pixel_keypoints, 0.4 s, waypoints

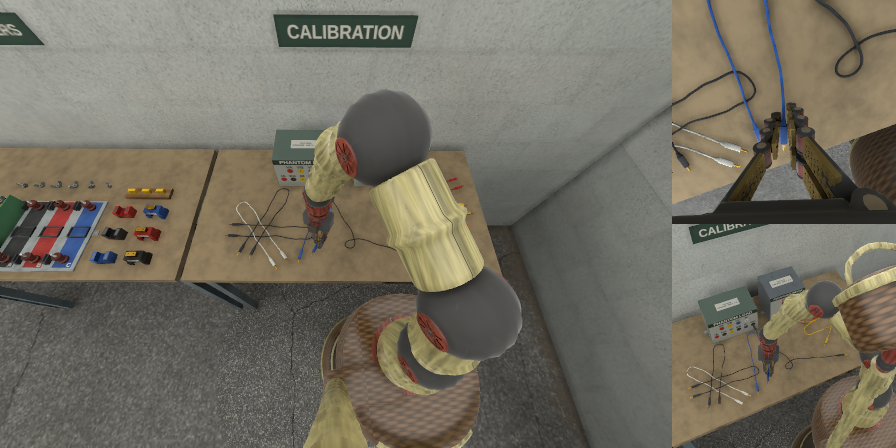R -63 61 937, -5 53 85, 91 37 -18, 9. Base. Camera 925, 0 -47 -88

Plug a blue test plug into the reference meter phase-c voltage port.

R504471484500495488502500486 B500501500
